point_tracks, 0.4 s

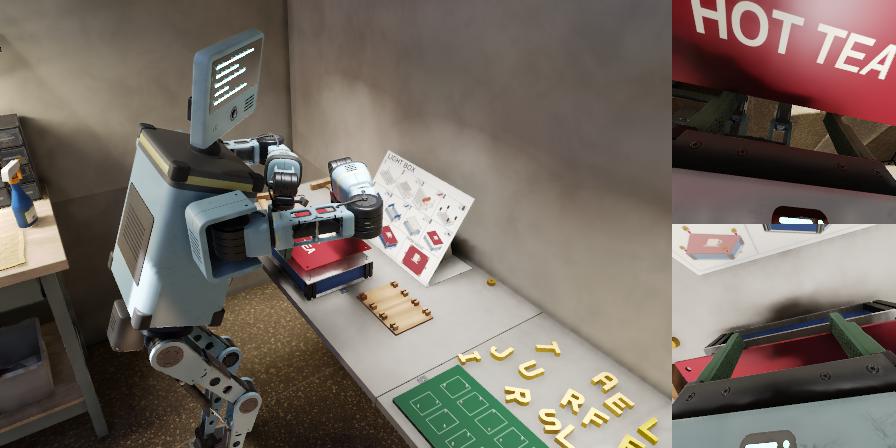R 39 1 1699, 11 81 57, 52 45 -73, 108. L -176 67 1586, -13 89 44, 52 44 -73, 109. Base. Camera 1842, 1 -86 -51
0: (343.2, 192.7, 1.631)
1: (336.7, 214.8, 1.746)
2: (357.3, 232.0, 1.652)
10: (281.6, 210.0, 1.533)
11: (287.7, 254.7, 1.539)
12: (269.6, 235.1, 1.633)
base: (0.000, 0.000, 0.000)

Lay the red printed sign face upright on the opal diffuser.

0: (341.5, 192.2, 1.630)
1: (334.6, 214.9, 1.744)
2: (355.3, 231.7, 1.651)
10: (282.5, 208.8, 1.534)
11: (289.3, 253.2, 1.542)
12: (270.9, 233.7, 1.635)
base: (-0.004, -0.017, 0.000)
